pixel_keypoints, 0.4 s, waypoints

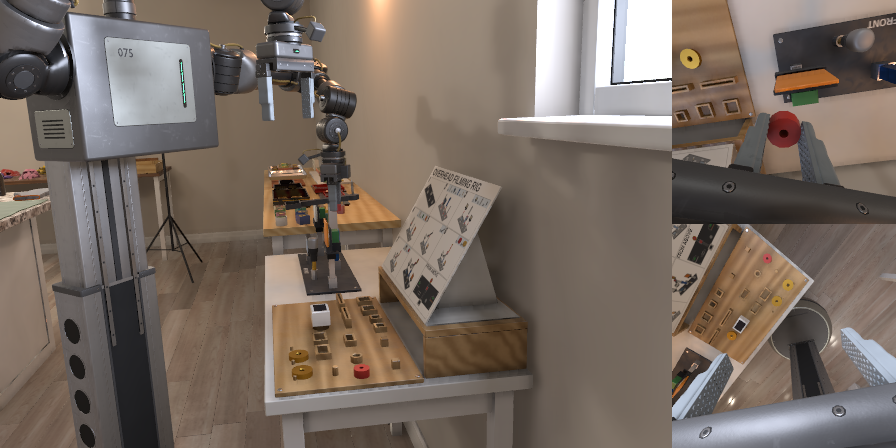R -86 -203 1028, 4 98 20, -54 19 -82, 110. L -2 -52 1580, 4 98 20, 26 -20 94, 30. Base. Camera 512, -4 -98 -20

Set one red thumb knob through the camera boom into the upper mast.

R448231500 L493386577495445567496446585 B500500500
